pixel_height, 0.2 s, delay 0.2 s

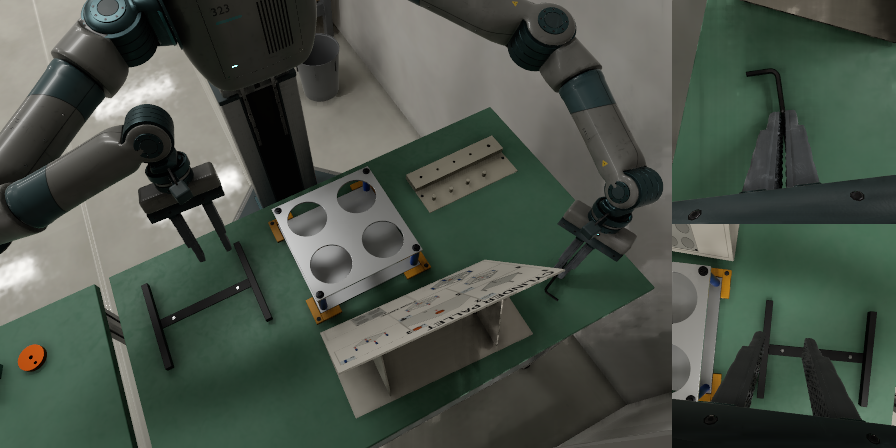R -291 764 381, 12 95 -29, -91 -1 -40, 41. L 428 980 405, -21 96 -20, -73 -2 68, 5. Base. Camera 1013, -7 87 48, 100 7 0

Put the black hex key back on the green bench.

R212247249500500500500 L556276015499500499495 B500500500
